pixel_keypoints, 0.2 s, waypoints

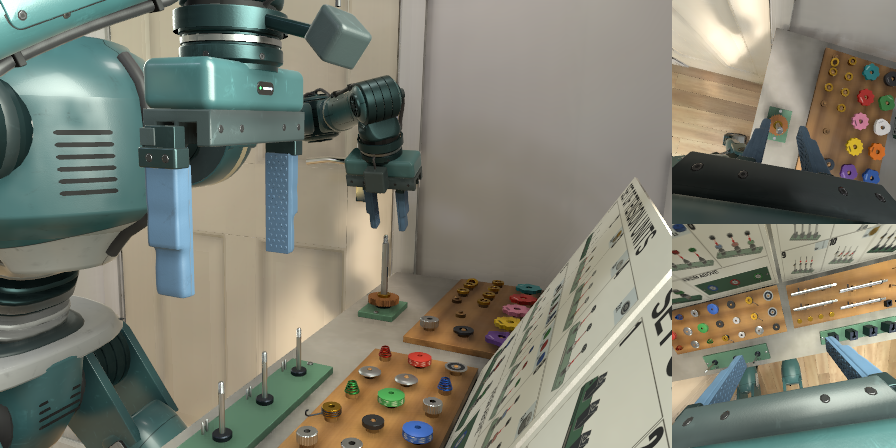R -67 19 380, -2 98 19, -41 16 -90, 110. L 87 -5 939, 14 84 52, 92 9 -39, 37. Base. Camera 326, 2 -98 -19

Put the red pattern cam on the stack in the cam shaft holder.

R396264500 L570396500594496503549491503 B500500500
